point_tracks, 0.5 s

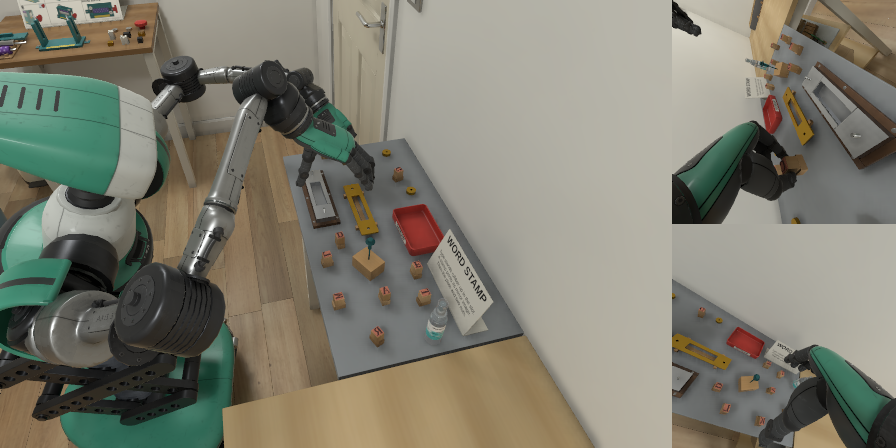R -5 -82 759, 1 69 72, 99 -8 6, 96, tips 15 -12 123, 21 106 124, 4 106 125, -13 107 122, -28 104 102. L 26 -189 1128, 48 48 73, -33 -68 66, 7, tips 15 -30 124, 16 -60 126, 7 -44 63, -10 -42 57, -22 -42 51. Camera 765, -1 -69 -72
0: (331.1, 119.5, 0.673)
1: (300.2, 179.8, 0.755)
2: (364.2, 175.2, 0.762)
3: (0.015, -0.012, 0.123)
4: (0.021, 0.106, 0.124)
5: (0.004, 0.106, 0.125)
6: (-0.013, 0.107, 0.122)
7: (-0.028, 0.104, 0.102)
10: (322.3, 123.2, 1.040)
11: (343.1, 149.6, 1.137)
12: (346.6, 155.3, 1.120)
13: (0.015, -0.030, 0.124)
14: (0.016, -0.060, 0.126)
15: (0.007, -0.044, 0.063)
16: (-0.010, -0.042, 0.057)
17: (-0.022, -0.042, 0.051)

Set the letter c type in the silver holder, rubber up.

0: (331.1, 119.5, 0.673)
1: (300.2, 179.9, 0.755)
2: (364.2, 175.1, 0.762)
10: (317.9, 131.2, 1.015)
11: (334.3, 154.2, 1.122)
12: (339.3, 157.6, 1.111)
13: (0.016, -0.044, 0.120)
14: (0.018, -0.046, 0.121)
15: (0.007, -0.045, 0.063)
16: (-0.011, -0.042, 0.056)
17: (-0.022, -0.041, 0.051)
